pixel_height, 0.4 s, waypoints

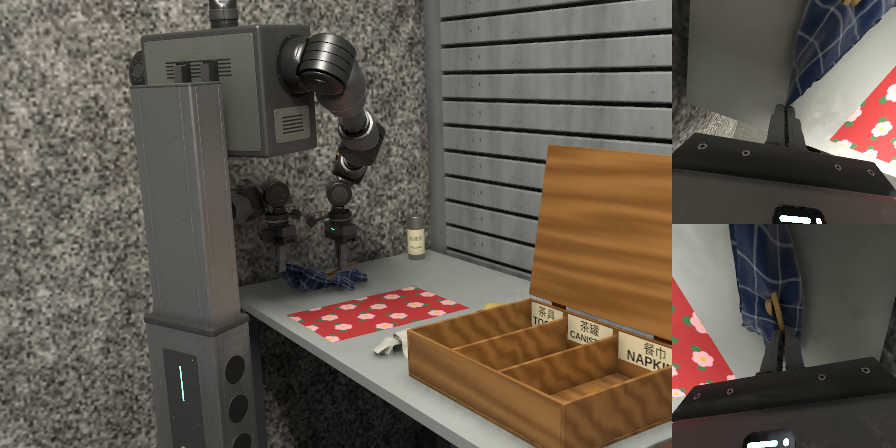R -15 577 2169, -1 100 0, -49 0 87, 6. L -184 554 2087, 0 100 0, 66 0 -75, 2. Base. Camera 639, -1 21 98, 100 6 0

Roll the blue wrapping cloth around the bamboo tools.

R341263062500500500494 L280266085500500500498 B500500500
